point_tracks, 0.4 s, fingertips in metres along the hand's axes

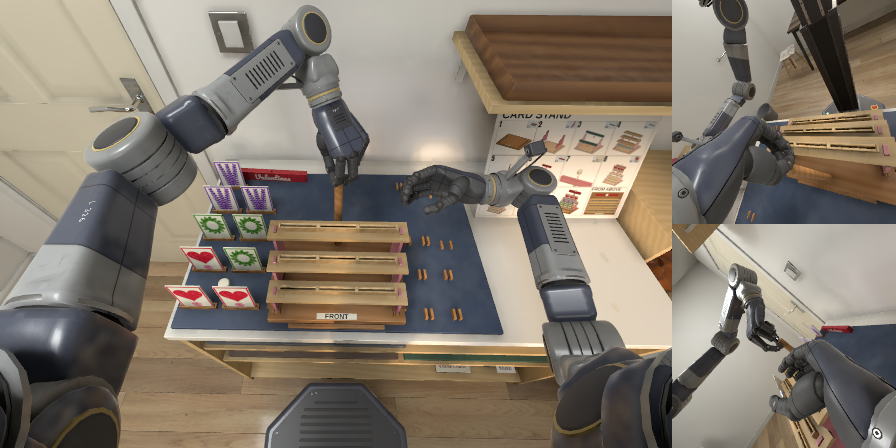R 154 -45 534, -78 51 -36, -63 -63 46, 36, tips 15 21 125, 21 73 126, 4 72 126, -13 73 121, -27 74 109. L 2 -90 560, 0 59 81, -56 -67 49, 0, tips 20 -44 122, 23 -53 124, 5 -54 123, -10 -43 56, -22 -41 51. Base. Head 0 54. Camera 683, 0 -58 -81
0: (457.6, 170.2, 0.578)
1: (429.3, 207.9, 0.521)
2: (406.5, 190.2, 0.547)
3 thumb: (0.015, 0.021, 0.125)
4 index: (0.021, 0.073, 0.126)
5 middle: (0.004, 0.072, 0.126)
6 ring: (-0.013, 0.073, 0.121)
7 little: (-0.027, 0.074, 0.109)
10: (335.6, 123.6, 0.463)
11: (333.0, 173.8, 0.565)
12: (338.7, 179.8, 0.555)
13 thumb: (0.020, -0.044, 0.122)
14 index: (0.023, -0.053, 0.124)
15 middle: (0.005, -0.054, 0.123)
16 ring: (-0.010, -0.043, 0.056)
17 little: (-0.022, -0.041, 0.051)
base: (0.000, 0.000, 0.000)
head: (0.000, 0.950)

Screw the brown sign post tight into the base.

0: (457.8, 170.2, 0.579)
1: (429.6, 207.8, 0.522)
2: (406.8, 190.1, 0.548)
6 ring: (-0.013, 0.072, 0.121)
7 little: (-0.027, 0.075, 0.109)
10: (337.6, 122.7, 0.463)
11: (331.0, 169.3, 0.572)
12: (344.1, 183.1, 0.549)
13 thumb: (0.015, -0.025, 0.124)
14 index: (0.024, -0.067, 0.126)
15 middle: (0.006, -0.069, 0.125)
16 ring: (-0.010, -0.041, 0.063)
17 little: (-0.021, -0.040, 0.058)
